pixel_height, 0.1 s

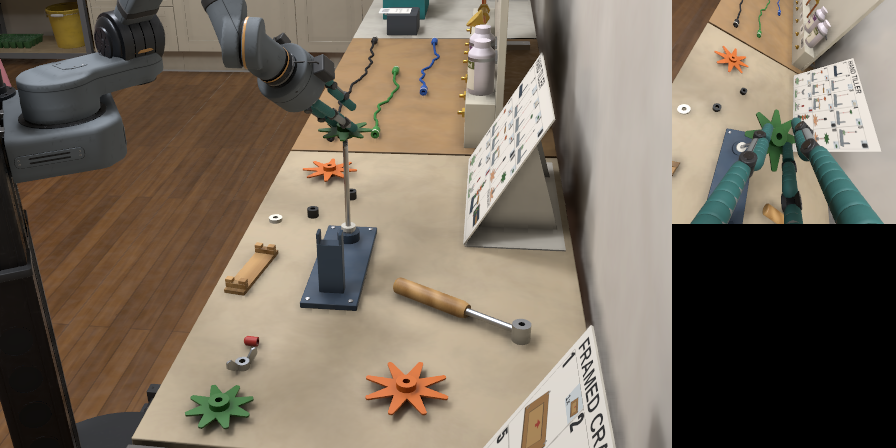R -6 526 1435, 50 64 58, 42 -77 48, 34. Base. Camera 792, -2 46 89, 100 4 0

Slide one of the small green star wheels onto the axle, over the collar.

R343119260500500500496 B500500500
